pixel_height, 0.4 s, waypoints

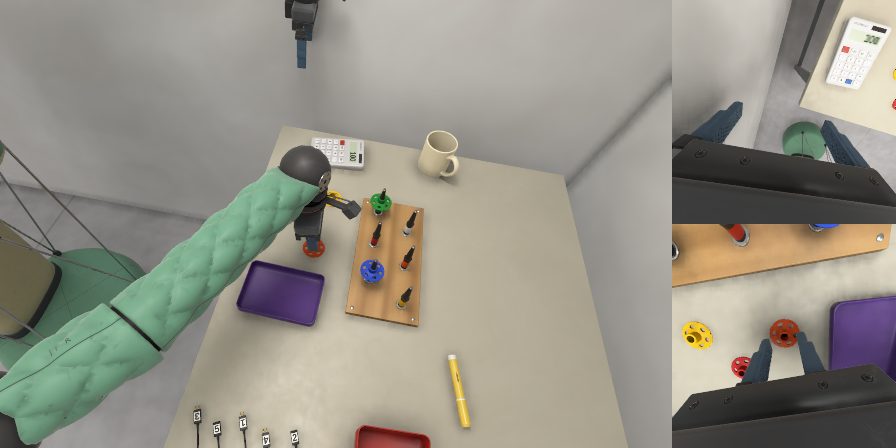R 7 681 417, 10 99 -1, -9 0 -100, 36. L -35 528 871, 0 100 0, -8 0 -100, 110. Camera 728, 7 83 55, 100 -8 0

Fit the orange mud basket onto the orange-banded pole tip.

R313243020 L304048200500500500500
